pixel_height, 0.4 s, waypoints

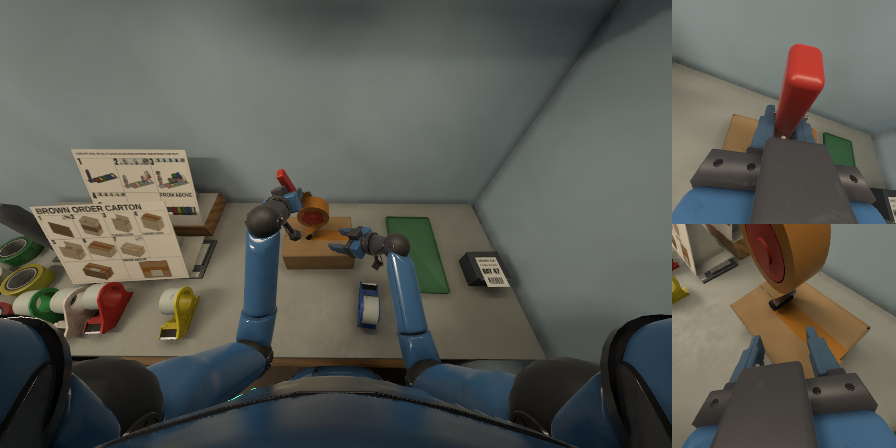R 7 643 434, -71 53 46, 52 -4 85, 60. L -131 498 507, 14 47 87, 96 -29 1, 26. Base. Head 0 52. Camera 814, 0 79 62, 100 0 0

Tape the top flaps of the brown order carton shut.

R357233140496468496500 L265197302499500486474 B500500500
